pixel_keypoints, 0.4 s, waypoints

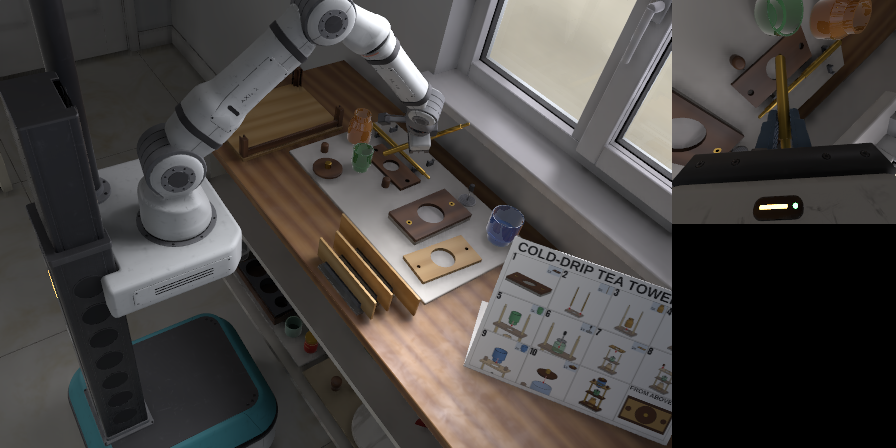R 197 -208 1597, -1 23 97, -4 -97 23, 15. Base. Camera 1884, 11 -69 -71

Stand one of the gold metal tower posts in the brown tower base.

R576378458581408460577398459 B500500500
